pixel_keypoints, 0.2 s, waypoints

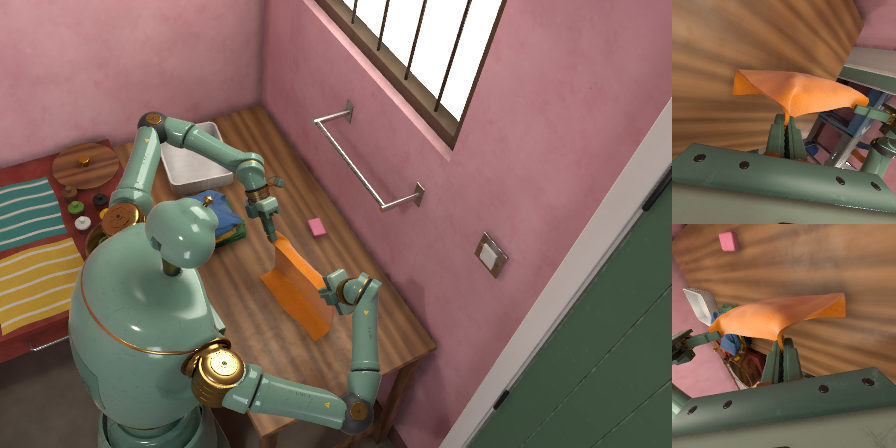R -32 187 1756, -49 11 86, 41 90 12, 3. L -184 37 1860, 26 91 34, 57 14 -81, 3. Base. Camera 1672, 12 -63 -77

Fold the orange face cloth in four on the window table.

R513600513490598512492605512 L428462512441519513439519509
